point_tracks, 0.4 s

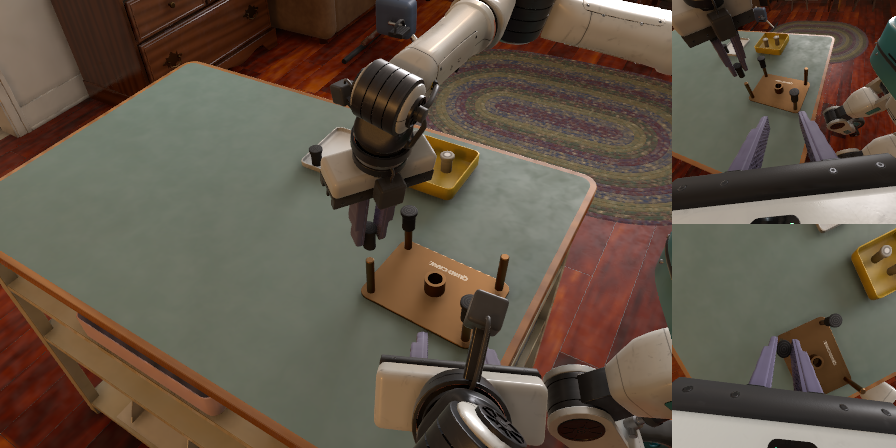R 45 11 794, -3 54 84, 93 -29 22, 22. L 121 131 599, 16 -6 98, 99 6 -16, 48. Base. Camera 689, -7 -72 -69
0: (375.1, 178.7, 0.693)
1: (353.7, 235.1, 0.790)
2: (381.3, 226.1, 0.799)
10: (455.2, 387.4, 0.481)
11: (483.0, 350.6, 0.594)
12: (417.1, 344.6, 0.604)
base: (0.000, 0.000, 0.000)

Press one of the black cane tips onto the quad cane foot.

0: (376.1, 195.2, 0.712)
1: (355.2, 247.9, 0.809)
2: (380.7, 239.5, 0.818)
10: (455.0, 387.3, 0.481)
11: (482.8, 350.6, 0.594)
12: (417.0, 344.6, 0.605)
